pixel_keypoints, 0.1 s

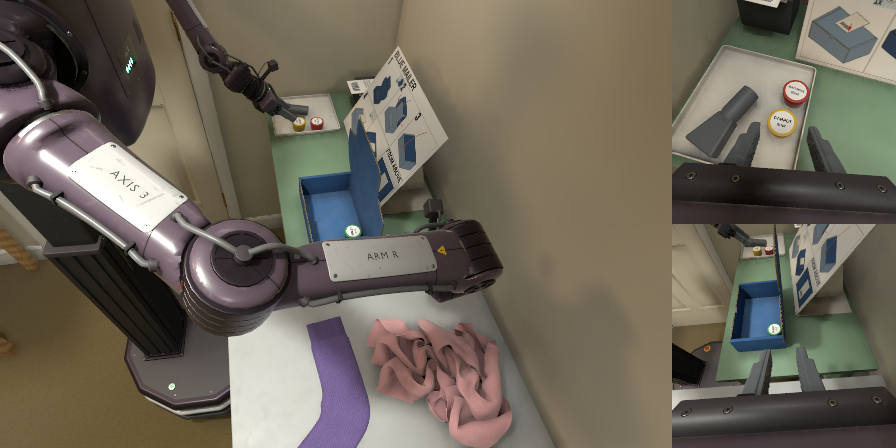R 125 29 758, -19 -21 96, 98 -13 16, 28. L -151 -358 1240, 60 25 76, 39 74 -54, 55. Base. Camera 855, 5 -60 -80

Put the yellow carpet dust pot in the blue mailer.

R587547500 L424304502456341502449321502 B500500500
